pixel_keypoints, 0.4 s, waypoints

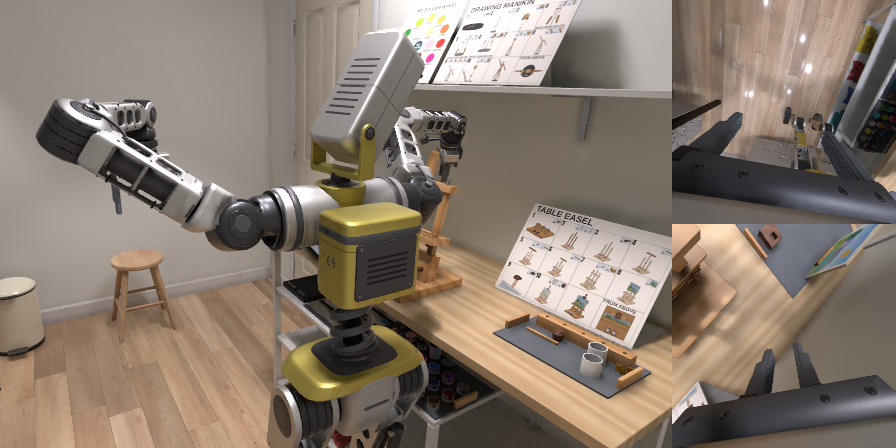R 373 -169 1597, -1 74 68, 0 -68 74, 27. L -441 -43 1071, -3 96 29, 85 -13 51, 110. Base. Camera 612, 3 -96 -29

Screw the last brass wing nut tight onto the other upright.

R644417456642467458641453458 L307395500
